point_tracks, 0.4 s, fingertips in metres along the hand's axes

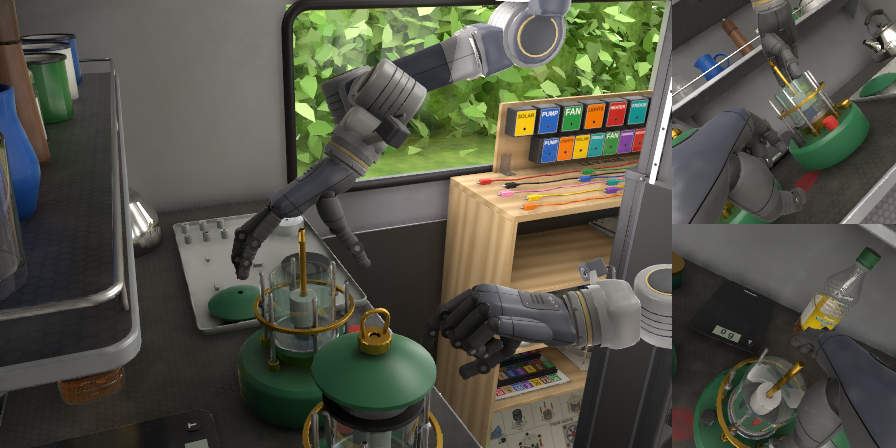R -39 58 719, 2 98 20, -98 6 -21, 96, tips 15 -27 114, 21 121 115, 4 121 115, -12 121 112, -28 115 94. L 133 151 693, -64 68 36, 77 62 19, 29, tips 15 -16 124, 15 -77 125, 6 -44 74, -10 -40 66, -21 -39 59. Base. Camera 503, 0 -92 -40
0: (300.1, 171.8, 0.696)
1: (349.7, 266.8, 0.731)
2: (255.2, 274.3, 0.707)
3 thumb: (0.015, -0.027, 0.114)
4 index: (0.021, 0.121, 0.115)
5 middle: (0.004, 0.121, 0.115)
6 ring: (-0.012, 0.121, 0.112)
7 little: (-0.028, 0.115, 0.094)
10: (526.5, 286.5, 0.650)
11: (464.2, 364.4, 0.698)
12: (433.7, 340.3, 0.689)
13 thumb: (0.015, -0.016, 0.124)
14 index: (0.015, -0.077, 0.125)
15 middle: (0.006, -0.044, 0.074)
16 ring: (-0.010, -0.040, 0.066)
17 little: (-0.021, -0.039, 0.059)
base: (0.000, 0.000, 0.000)

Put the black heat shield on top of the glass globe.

0: (298.8, 152.7, 0.710)
1: (347.6, 245.6, 0.749)
2: (255.9, 254.3, 0.720)
3 thumb: (0.015, -0.015, 0.121)
4 index: (0.021, 0.108, 0.123)
5 middle: (0.004, 0.110, 0.123)
6 ring: (-0.012, 0.109, 0.120)
7 little: (-0.028, 0.104, 0.102)
10: (526.6, 286.8, 0.650)
11: (464.3, 364.6, 0.698)
12: (433.8, 340.6, 0.689)
13 thumb: (0.015, -0.017, 0.124)
17 little: (-0.021, -0.039, 0.060)
